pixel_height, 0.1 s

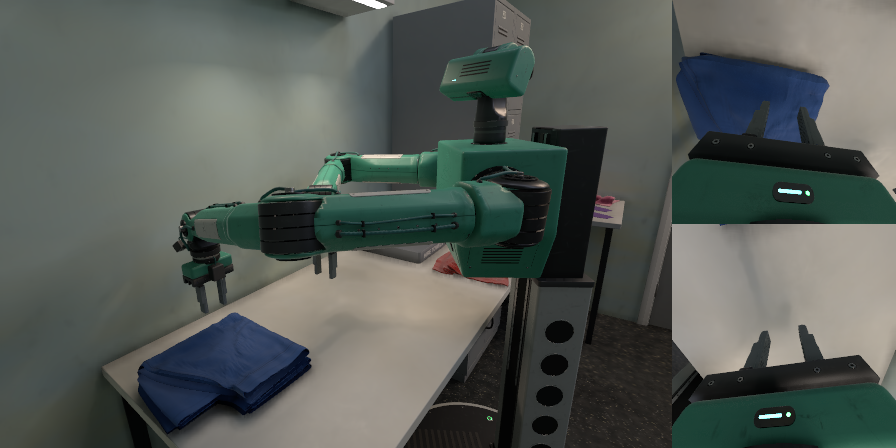R -47 411 911, 0 100 0, -79 0 62, 43. L -327 437 803, 0 100 0, 62 0 79, 42. Base. Camera 572, -1 29 96, 100 4 0

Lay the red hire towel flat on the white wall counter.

R325270163500497500500 L214303135 B500500500
